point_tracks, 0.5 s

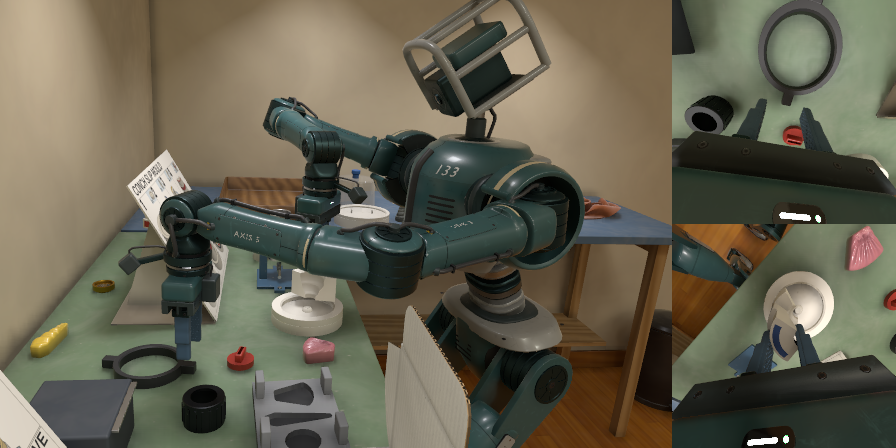R -37 59 1074, -6 96 27, -35 24 -91, 30. L -229 185 856, -6 96 28, 3 -28 96, 48. Base. Camera 482, 5 -96 -27
0: (319.1, 193.2, 1.041)
1: (321.0, 249.4, 1.097)
2: (311.2, 256.7, 1.052)
10: (187.3, 269.4, 0.823)
11: (194.3, 331.1, 0.889)
12: (181.8, 352.2, 0.824)
base: (0.000, 0.000, 0.000)

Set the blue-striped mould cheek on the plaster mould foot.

0: (316.6, 204.7, 1.047)
1: (315.8, 262.1, 1.090)
2: (311.8, 265.3, 1.072)
10: (187.3, 269.3, 0.823)
11: (194.2, 331.0, 0.889)
12: (181.8, 352.1, 0.824)
